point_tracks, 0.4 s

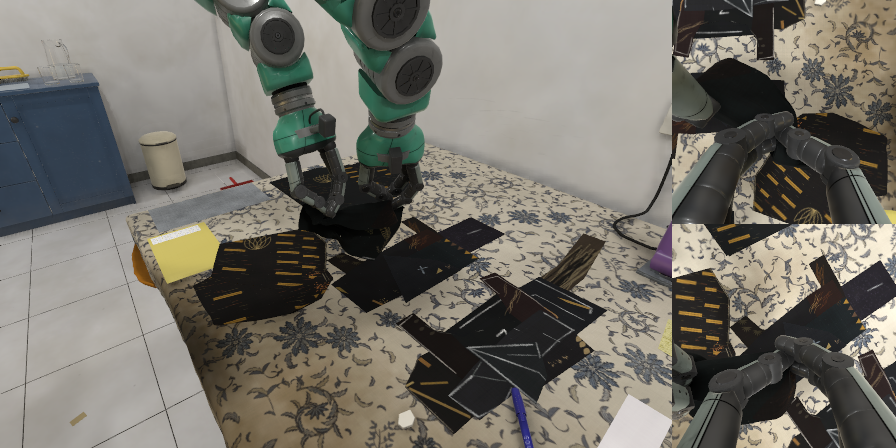R 82 -43 599, 7 59 80, 99 -12 0, 0, tips 0 2 142, 12 0 146, -12 11 145. L -15 -26 571, 28 93 24, -83 37 -41, 0, tips 0 -1 143, 12 1 146, -12 -9 145. Camera 1180, -1 -86 -52
0: (389.4, 139.2, 0.503)
1: (379.6, 197.1, 0.599)
2: (391.8, 195.7, 0.599)
3: (0.000, 0.002, 0.142)
4: (0.012, 0.000, 0.146)
5: (-0.012, 0.011, 0.145)
10: (301.4, 129.4, 0.542)
11: (319.7, 208.5, 0.567)
12: (330.7, 204.0, 0.576)
13: (0.000, -0.001, 0.143)
14: (0.012, 0.001, 0.146)
15: (-0.012, -0.009, 0.145)

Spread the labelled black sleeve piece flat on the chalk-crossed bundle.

0: (412.1, 128.8, 0.555)
1: (401.9, 182.3, 0.653)
2: (413.4, 181.3, 0.652)
3: (0.000, 0.018, 0.131)
4: (0.012, -0.018, 0.136)
5: (-0.012, 0.000, 0.139)
10: (332.2, 118.7, 0.596)
11: (347.5, 191.4, 0.621)
12: (357.2, 187.5, 0.629)
13: (0.000, -0.019, 0.131)
14: (0.012, 0.018, 0.136)
15: (-0.012, 0.004, 0.139)
